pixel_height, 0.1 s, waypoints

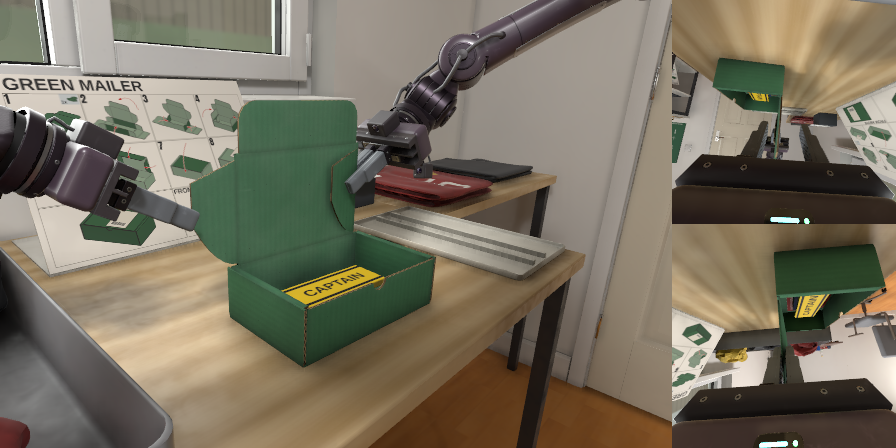R 24 134 626, -60 50 -62, 72 0 -70, 5. L -163 135 454, 60 50 62, -72 1 69, 45. Base. Camera 276, 1 30 95, 100 -4 0

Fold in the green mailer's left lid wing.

R349182141499500500495 L162205141500501500500 B500500500
